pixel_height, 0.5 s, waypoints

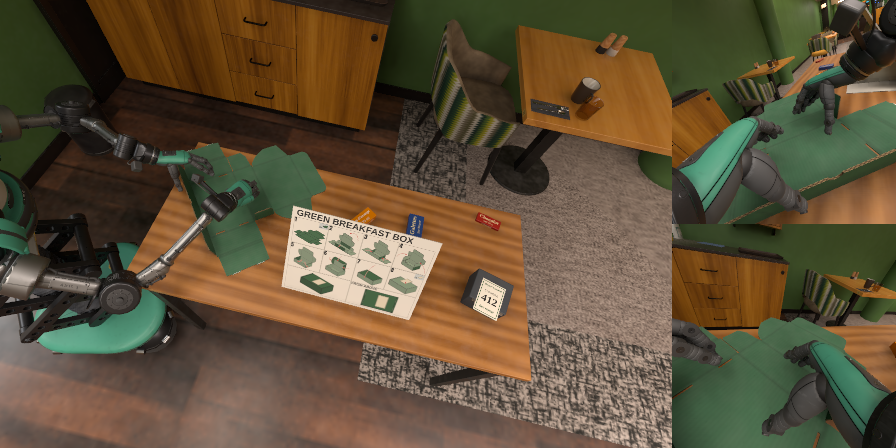R -260 1001 657, -28 89 37, 70 -8 71, 96, tips 13 -9 124, 21 104 125, 4 106 125, -13 106 122, -28 104 102. L -396 973 684, 37 90 -22, -86 24 -45, 96, tips 14 11 123, 21 -106 124, 4 -106 125, -13 -107 122, -28 -104 102. Base. Camera 1065, 8 87 48, 100 -9 0

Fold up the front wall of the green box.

R211192111487503496500t502496500i500502499m500500500r500501500l500500500 L188175086512502512500t500500500i500500500m500500500r500500500l499500500 B500500500
